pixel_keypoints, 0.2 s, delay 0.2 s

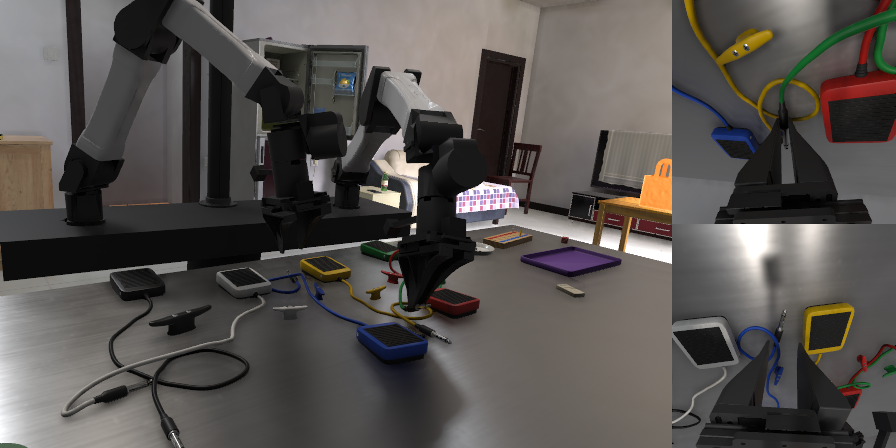R -79 36 852, 12 98 17, 87 -19 45, 32. L 118 115 732, -7 98 -20, 89 15 43, 10. Camera 1088, 7 -97 -22

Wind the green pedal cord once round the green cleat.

R444427500441533501467525499 L575468506577585508566583515
